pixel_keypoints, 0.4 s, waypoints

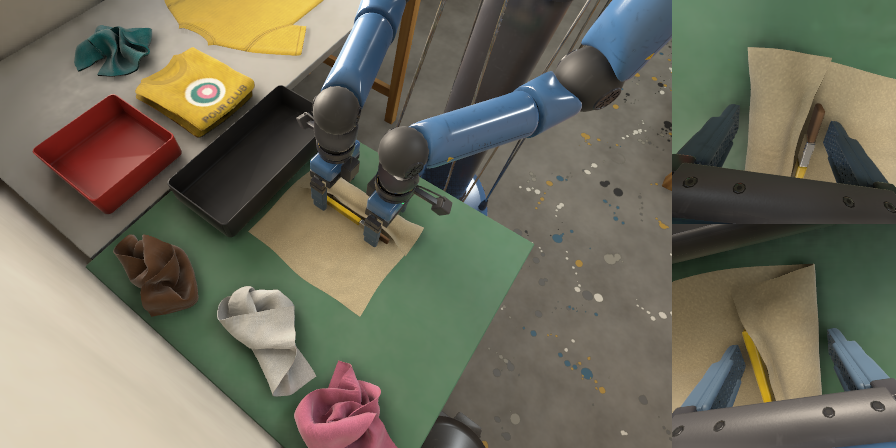R -3 -77 816, -2 47 88, 61 -69 38, 88. L 100 -4 779, 0 47 88, -62 69 -37, 90. Base. Camera 1503, 1 -47 -88

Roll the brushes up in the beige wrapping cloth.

R501389502484466503513419500 L557444502534520503563467500 B500500500
